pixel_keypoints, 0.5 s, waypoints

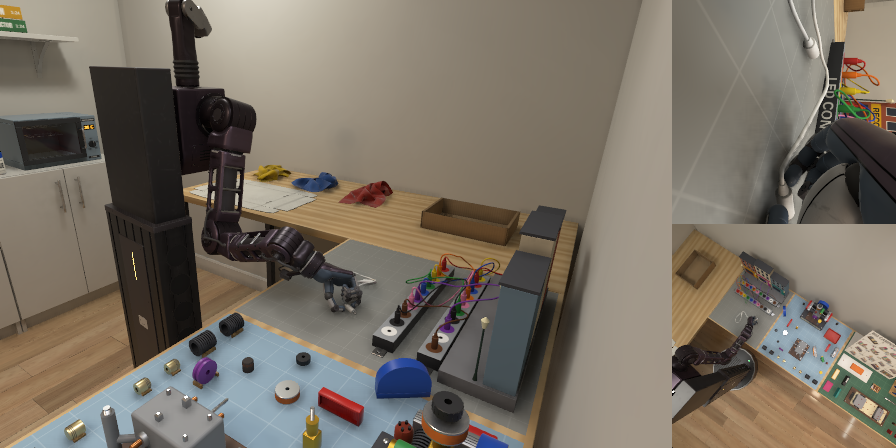R 30 191 895, 35 89 -29, 85 -17 50, 8, tips 14 25 90, 15 54 91, 6 37 62, -8 34 56, -18 33 50. Base. Camera 490, 3 -94 -35

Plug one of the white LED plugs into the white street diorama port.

R494555501508632503516628499t501505501i501494501m500499500l500500499 B500500500
